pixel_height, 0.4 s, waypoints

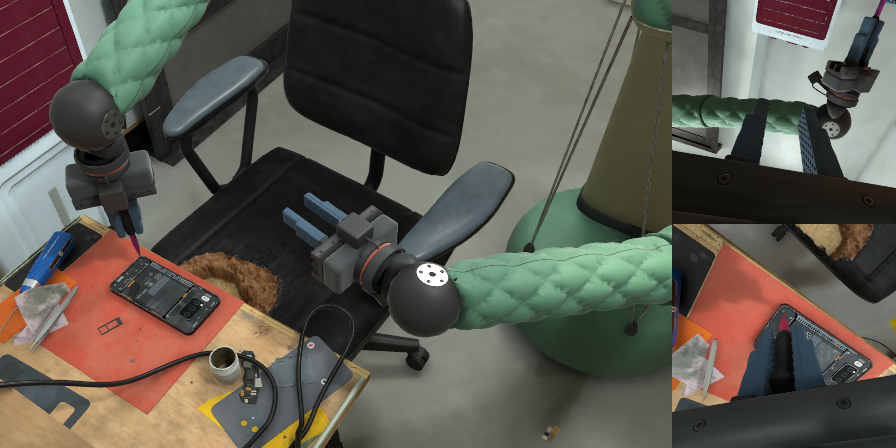R -316 731 661, 1 100 0, 96 -1 28, 15. L -51 638 603, -72 0 70, -70 0 -72, 28. Camera 817, -1 74 67, 100 1 0

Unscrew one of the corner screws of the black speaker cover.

R128226084499398501485 L301210180500500500500
